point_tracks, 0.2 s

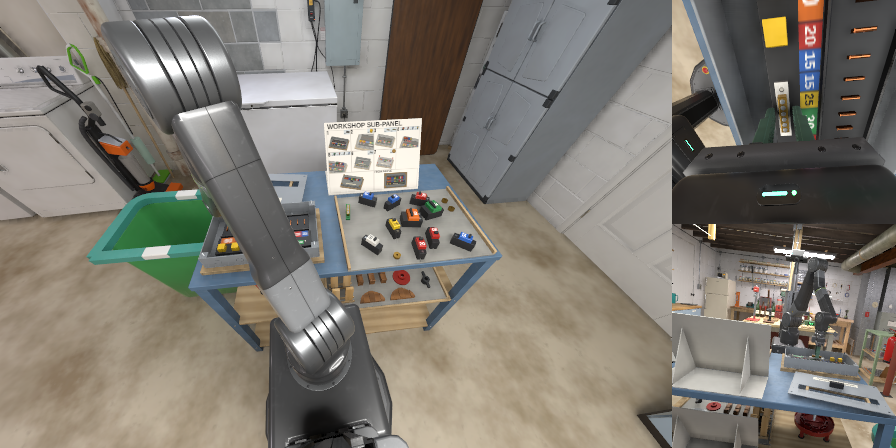R -251 62 773, 0 68 74, -12 -73 67, 25. Camera 667, 0 -67 -74
0: (252.7, 216.8, 0.684)
1: (261.6, 246.3, 0.757)
2: (262.9, 236.0, 0.788)

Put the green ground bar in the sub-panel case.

0: (251.7, 214.2, 0.677)
1: (260.7, 244.2, 0.750)
2: (262.0, 233.9, 0.780)
